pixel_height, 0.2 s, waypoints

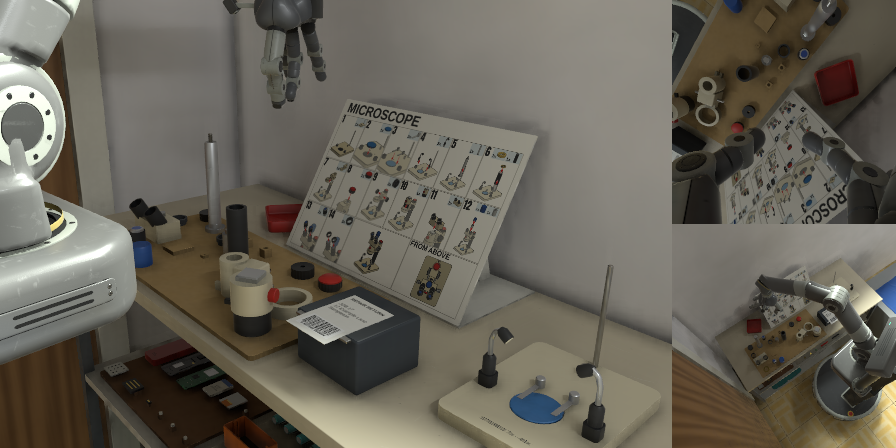R -86 174 1164, -1 100 1, 25 -1 97, 41, tips 0 -33 176, 30 125 157, 0 31 178, -30 125 157. Base. Camera 473, 0 34 94, 100 -1 0

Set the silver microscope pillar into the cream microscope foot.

R261096283502470500501t500499500i500500500m500500500r500500500 B500500500
